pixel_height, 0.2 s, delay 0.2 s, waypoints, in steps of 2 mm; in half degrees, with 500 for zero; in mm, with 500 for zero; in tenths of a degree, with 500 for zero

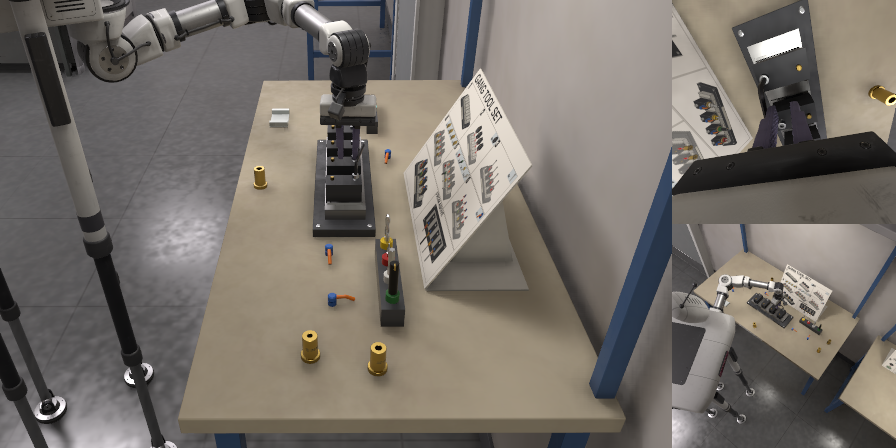R 23 618 1142, 0 100 1, -100 0 6, 19. Base. Camera 1610, 0 57 82, 100 0 0

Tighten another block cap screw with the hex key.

R376162496500489500501 B500500500
